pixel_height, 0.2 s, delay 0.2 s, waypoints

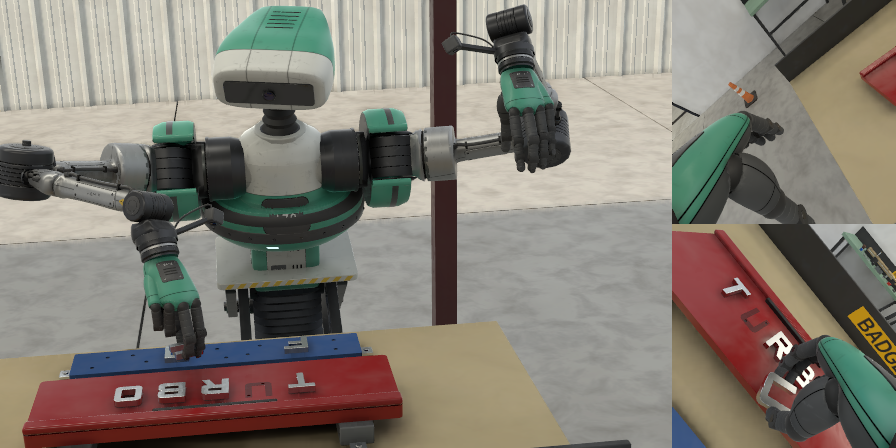R -258 715 1534, -1 100 0, 42 1 -91, 35, tips 15 22 124, 24 71 125, 6 71 125, -10 43 56, -22 42 51. L 273 479 1710, 0 100 0, -11 0 99, 96, tips 15 12 123, 21 -106 124, 4 -106 125, -13 -107 122, -28 -104 102. Base. Camera 811, -1 32 95, 100 4 0

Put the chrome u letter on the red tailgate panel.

R228355094500415499486t502521495i498489497m499488496r501499500l500500500 L514154332 B500500500
